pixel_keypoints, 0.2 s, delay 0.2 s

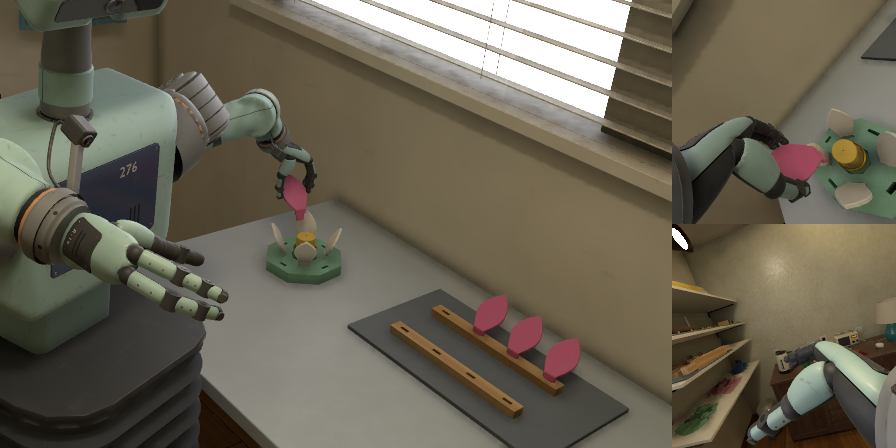R -110 45 776, 87 32 39, 30 30 -91, 81, tips 13 -10 103, 18 89 104, 3 90 105. L -84 -67 1853, -12 87 48, -77 22 -60, 49, tips 13 -8 105, 18 -72 105, 4 -67 105. Base. Camera 937, 9 -89 -46

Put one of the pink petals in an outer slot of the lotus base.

R226511500357548500378613500 L446396522430482522450471520t501495500i500504500m500501500 B500500500
